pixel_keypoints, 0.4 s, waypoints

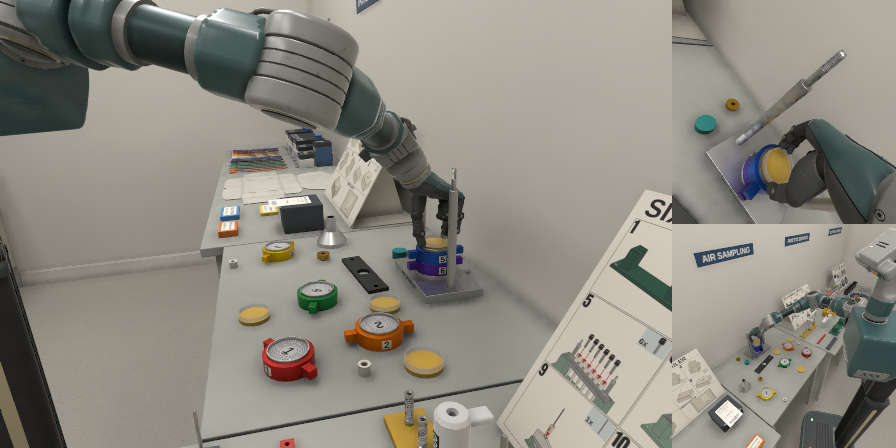R 192 24 846, 9 96 26, 86 -21 47, 49, tips 15 13 124, 23 77 125, 6 77 125, -10 43 56, -22 42 51. Base. Camera 388, -5 -95 -31

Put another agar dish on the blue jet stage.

R596426500583525498612512502t500497500i501504499m500504500r500499500l500499500 B500500500
